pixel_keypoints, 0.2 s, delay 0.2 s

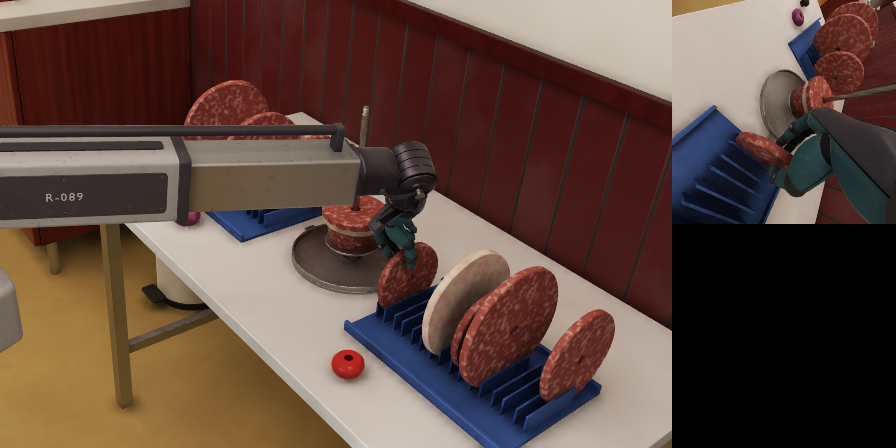R 117 61 1390, 36 80 47, -54 -23 81, 27, tips 15 27 122, 24 69 123, 6 68 123, -8 31 78, -18 32 70. Base. Camera 886, 7 -85 -52

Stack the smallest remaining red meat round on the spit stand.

R542468500571555503559546497t500506500i500491499m500494500r500500500l500500500 B500500500
